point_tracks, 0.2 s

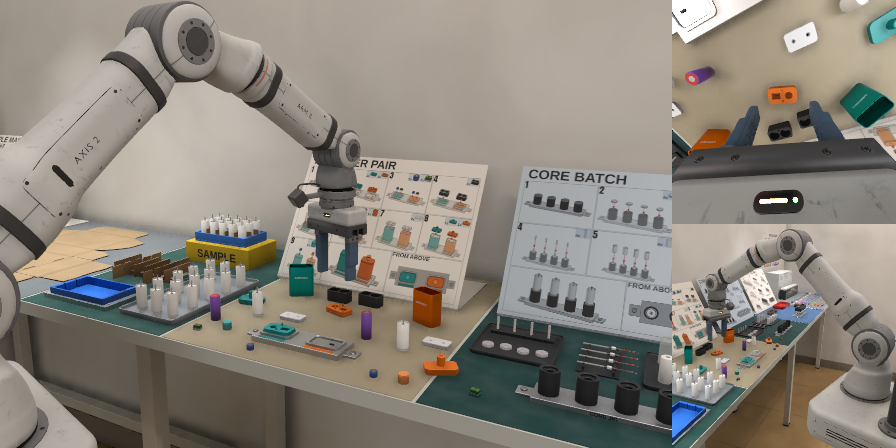R 0 85 1116, -1 98 21, -69 -16 71, 63. Base. Camera 1208, 0 -98 -21
0: (335.6, 205.0, 1.090)
1: (351.1, 273.4, 1.087)
2: (320.1, 263.8, 1.146)
base: (0.000, 0.000, 0.000)

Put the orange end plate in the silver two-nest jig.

0: (335.8, 205.3, 1.091)
1: (351.7, 273.5, 1.088)
2: (320.2, 264.1, 1.146)
